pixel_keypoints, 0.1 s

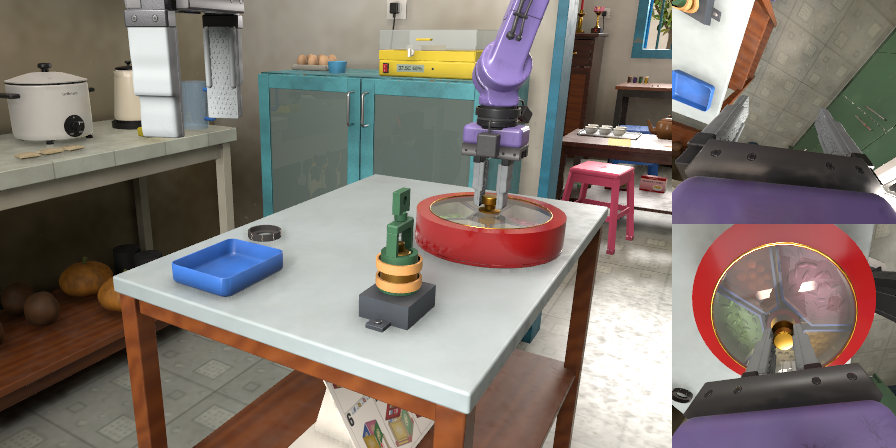R 258 -42 984, 0 95 31, 85 17 -51, 27. L -109 -88 462, 0 95 31, -24 30 -92, 94. Base. Camera 339, 0 -95 -31

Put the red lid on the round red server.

R658355500632458506673466494 L349110501 B500500500
